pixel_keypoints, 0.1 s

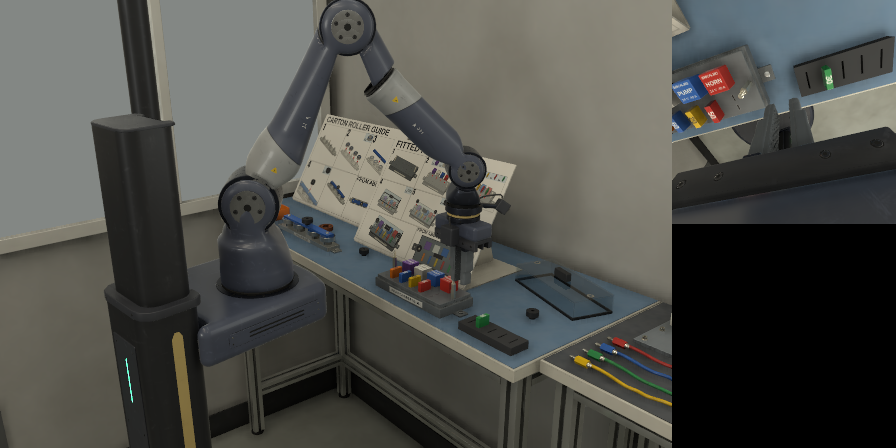R 248 104 1338, 3 94 33, 56 26 -79, 15. Base. Camera 636, -3 -95 -32

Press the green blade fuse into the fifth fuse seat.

R642507473633590474646600473 B500500500
